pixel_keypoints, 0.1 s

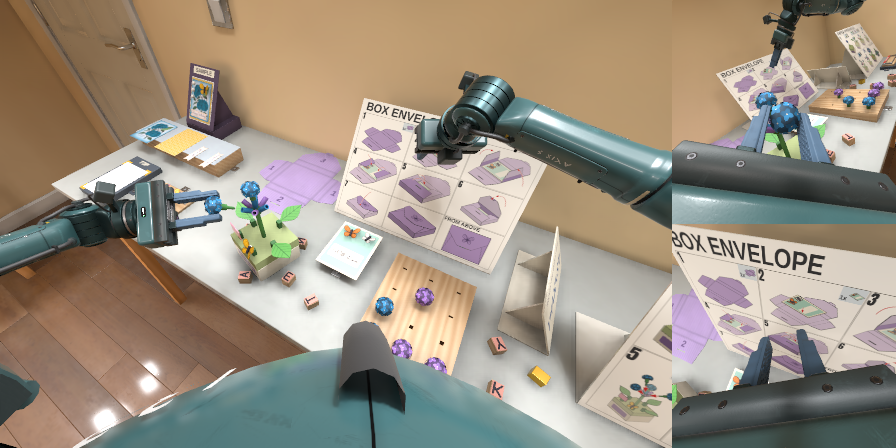R 200 -148 598, 0 6 100, 100 1 0, 32. L -226 -32 523, 97 -16 16, 19 96 -20, 34. Base. Head 5 48. Camera 571, 0 -67 -74

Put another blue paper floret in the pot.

R617362500 L313489508384493507381456506 B500500500
